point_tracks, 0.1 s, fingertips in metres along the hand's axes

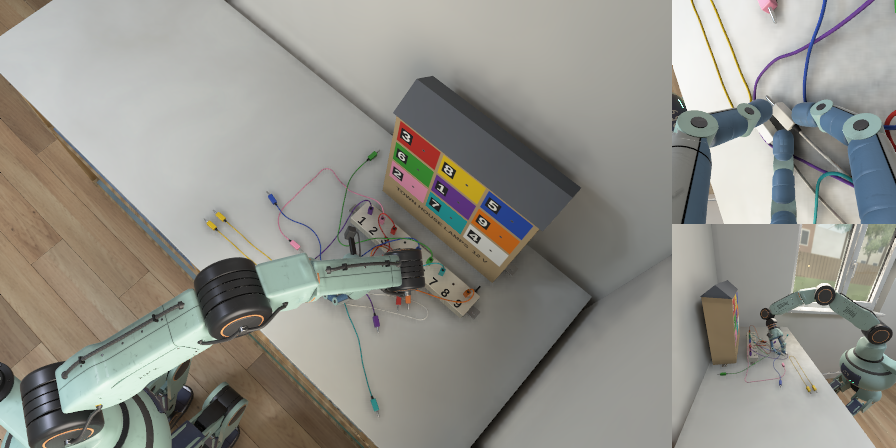R -28 123 1318, -62 14 77, 74 42 52, 19, tips 0 -19 147, 13 8 146, -15 8 146. Base. Camera 1284, 1 -38 -92
0: (357.8, 274.5, 1.226)
1: (315.5, 275.5, 1.308)
2: (328.8, 282.1, 1.328)
3 thumb: (0.000, -0.019, 0.147)
4 index: (0.013, 0.008, 0.146)
5 middle: (-0.015, 0.008, 0.146)
base: (0.000, 0.000, 0.000)

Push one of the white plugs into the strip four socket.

0: (356.7, 274.6, 1.230)
1: (312.7, 274.8, 1.309)
2: (329.2, 283.1, 1.335)
4 index: (0.020, 0.013, 0.149)
5 middle: (-0.020, 0.013, 0.149)
